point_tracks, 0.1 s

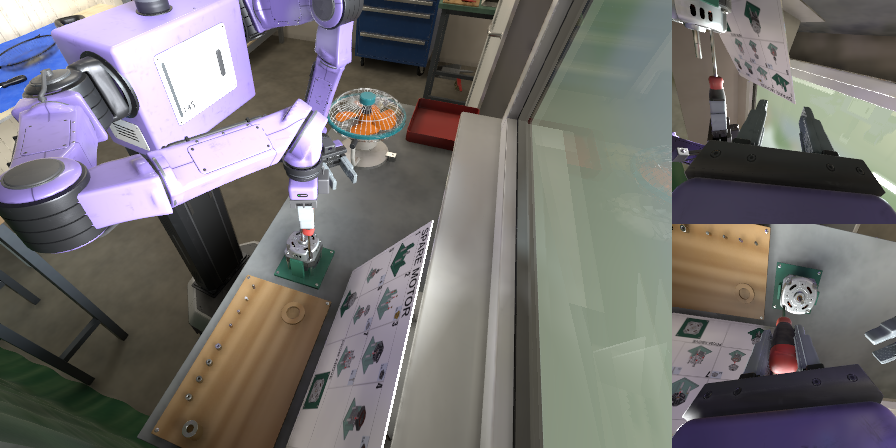R -60 -17 709, -1 65 76, 0 -76 65, 30. L 18 -112 859, 43 73 -53, 90 -32 30, 46. Base. Camera 755, 1 -65 -76
0: (302.7, 170.6, 0.617)
1: (305.7, 224.1, 0.693)
2: (306.9, 206.0, 0.725)
10: (322.2, 149.5, 0.923)
11: (353.6, 174.9, 0.869)
12: (330.1, 182.3, 0.849)
base: (0.000, 0.000, 0.000)

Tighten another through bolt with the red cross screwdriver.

0: (302.4, 171.1, 0.617)
1: (303.0, 218.2, 0.703)
2: (309.3, 212.4, 0.714)
10: (322.3, 149.5, 0.923)
11: (353.7, 175.0, 0.869)
12: (330.2, 182.4, 0.849)
